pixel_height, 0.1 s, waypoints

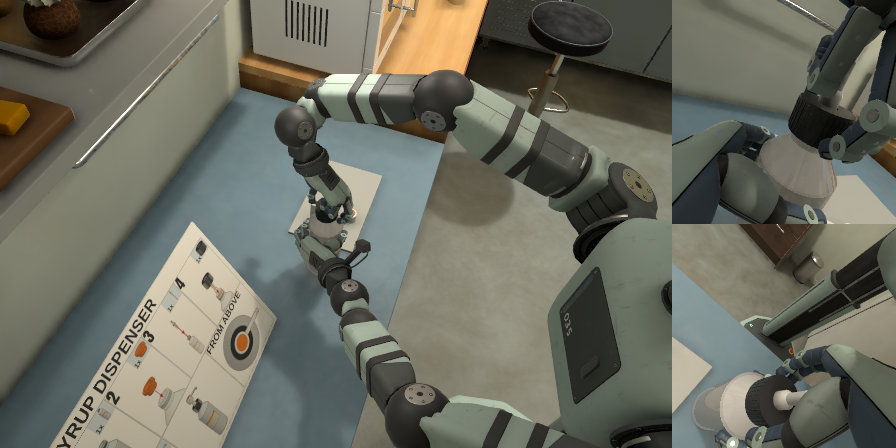R 36 792 655, -14 99 8, 87 16 -47, 55, tips 13 5 104, 20 73 106, 5 73 105, -8 34 55. L 35 860 655, 27 34 90, 96 0 -29, 65, tips 13 -1 104, 17 -78 105, 3 -79 105, -10 -79 102. Base. Camera 989, 5 79 61, 100 -7 0

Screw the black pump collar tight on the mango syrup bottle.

R326208197500502500501t500500500i500500500m500500500r500500499 L325228129498500500486t501474499i500514501m500508499r500505500 B500500500
